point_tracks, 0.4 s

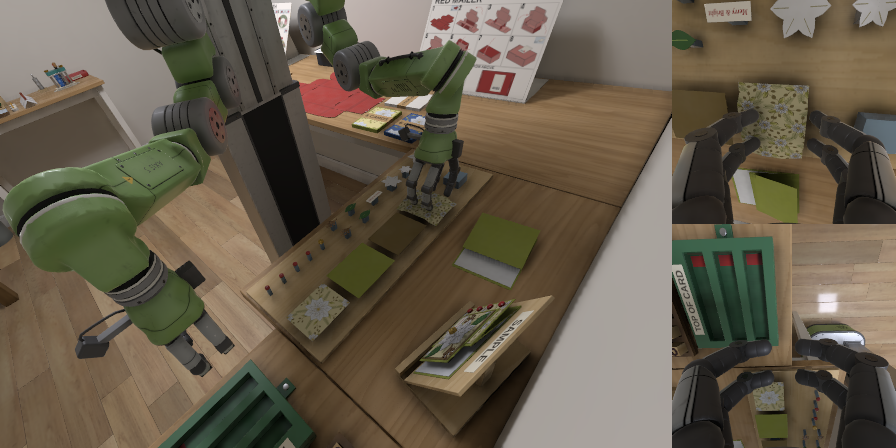R -185 173 465, 20 70 68, -70 -38 60, 22, tips 18 -19 131, 18 19 130, -18 19 131, -18 -19 130. L 210 -64 712, 6 81 59, 71 -45 55, 56, tips 18 36 147, 18 -36 147, -18 -36 147, -18 36 147. Base. Camera 1312, -18 -72 -67
0: (158.1, 297.8, 0.382)
1: (213.3, 352.1, 0.452)
2: (199.7, 334.3, 0.477)
3: (0.018, -0.019, 0.131)
4: (0.018, 0.019, 0.130)
5: (-0.018, 0.019, 0.131)
6: (-0.018, -0.019, 0.130)
10: (437.2, 142.0, 0.641)
11: (439.4, 187.3, 0.732)
12: (420.7, 201.0, 0.691)
13: (0.018, 0.036, 0.147)
14: (0.018, -0.036, 0.147)
15: (-0.018, -0.036, 0.147)
16: (-0.018, 0.036, 0.147)
base: (0.000, 0.000, 0.000)

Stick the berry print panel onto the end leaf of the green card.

0: (158.1, 297.7, 0.382)
1: (213.3, 351.9, 0.452)
2: (199.8, 334.3, 0.477)
3: (0.018, -0.020, 0.131)
5: (-0.018, 0.019, 0.130)
10: (435.8, 143.5, 0.639)
11: (438.1, 189.0, 0.730)
12: (419.0, 202.6, 0.689)
13: (0.018, 0.035, 0.147)
14: (0.018, -0.036, 0.146)
16: (-0.018, 0.036, 0.146)
